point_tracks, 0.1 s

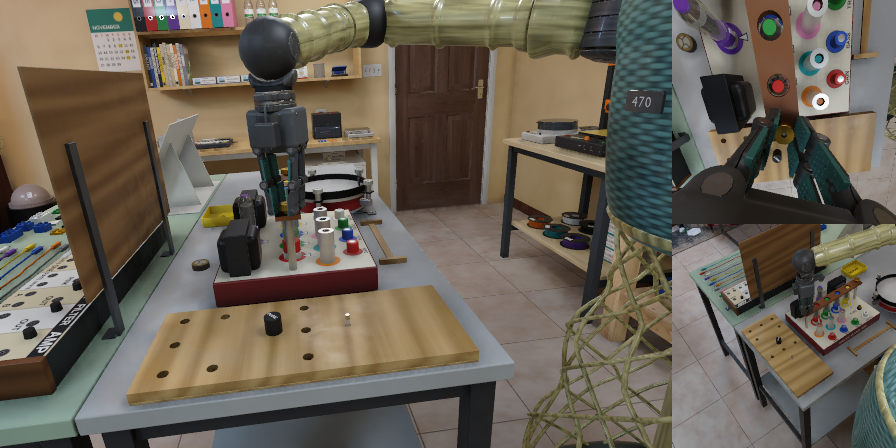R -82 -38 679, 7 94 33, 95 4 -30, 22. Base. Camera 361, -6 -94 -33
0: (276.9, 125.3, 0.640)
1: (273.7, 199.5, 0.686)
2: (297.0, 200.0, 0.673)
base: (0.000, 0.000, 0.000)

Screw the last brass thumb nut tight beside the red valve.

0: (276.7, 124.9, 0.639)
1: (277.9, 197.7, 0.691)
2: (292.5, 200.9, 0.668)
